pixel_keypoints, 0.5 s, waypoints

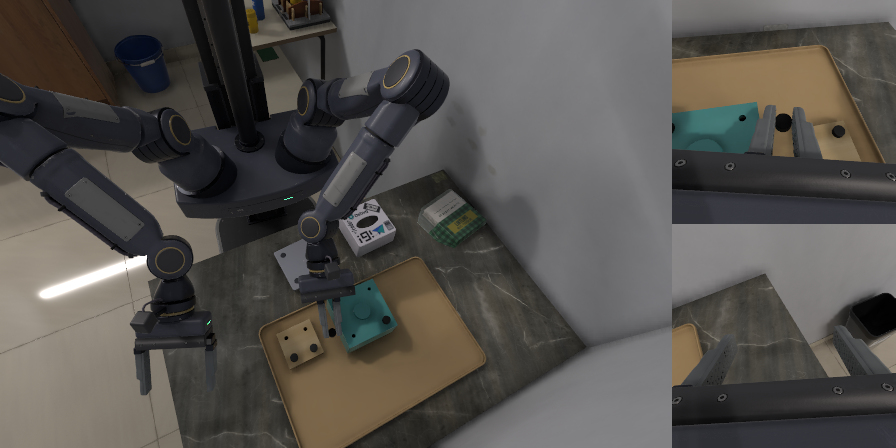R -273 277 576, 2 100 8, -100 2 -7, 99. L -8 223 699, 12 99 8, -98 13 -13, 16. Base. Camera 818, 5 -51 -86

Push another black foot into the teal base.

R339636501 L512572490514657490523655487 B500500500
